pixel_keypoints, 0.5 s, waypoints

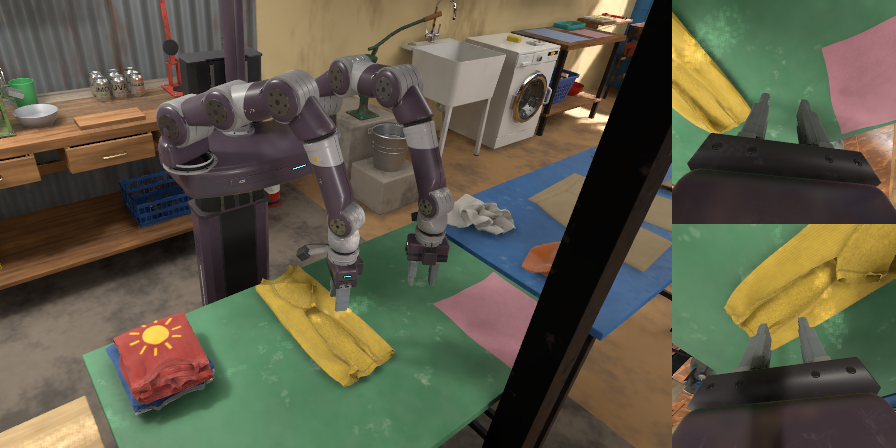R 7 176 1134, -7 83 55, -23 -55 80, 40. L 214 138 1209, -6 84 54, 100 5 3, 40. Base. Camera 1709, 6 -84 -55

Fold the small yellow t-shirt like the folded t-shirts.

R508604451512678455499651452 L574570449578637439556622463
